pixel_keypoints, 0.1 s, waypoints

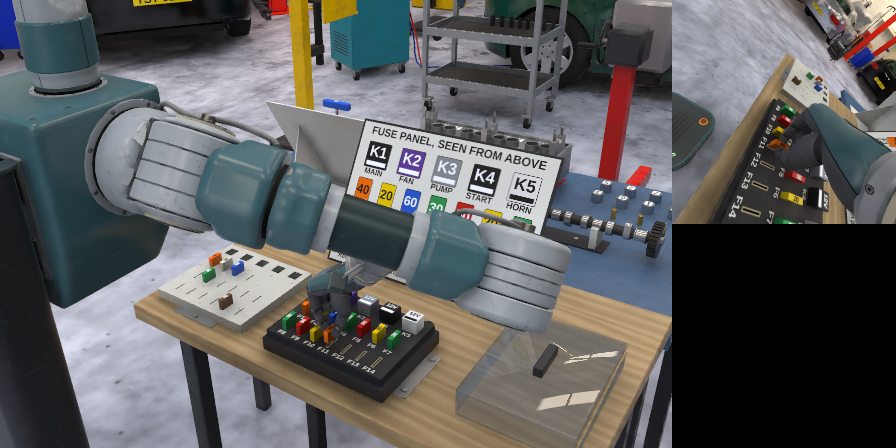R -8 172 1140, 3 88 48, -79 -28 55, 0, tips 15 38 124, 16 57 125, 6 45 63, -10 43 56, -22 41 51. Base. Camera 1610, -4 -88 -47

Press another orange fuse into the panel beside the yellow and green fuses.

R493566502500661501490654501t505532484i507469483m500500501r500499502l501498502 B500500500
